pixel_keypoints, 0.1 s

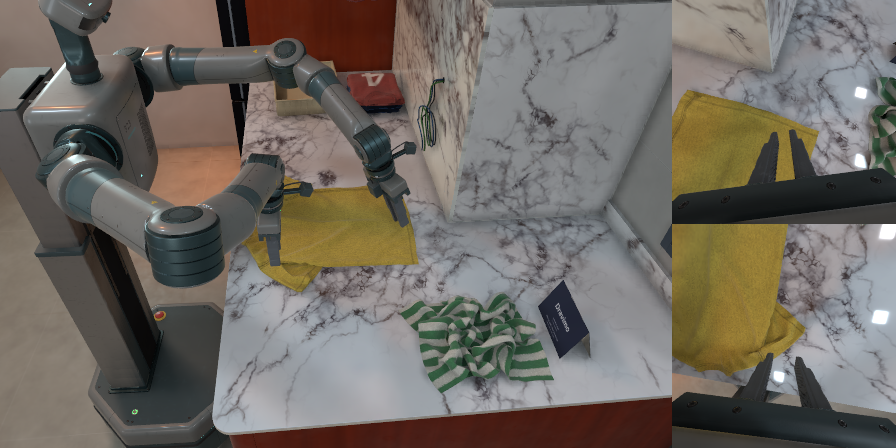R -146 71 1208, 0 69 73, 6 73 -68, 39. L 170 -14 1324, 34 65 68, 48 50 -72, 20. Base. Camera 959, -1 -75 -66

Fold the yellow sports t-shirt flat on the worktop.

R436495503441531505441561501 L552448499569504494558487504 B500500500
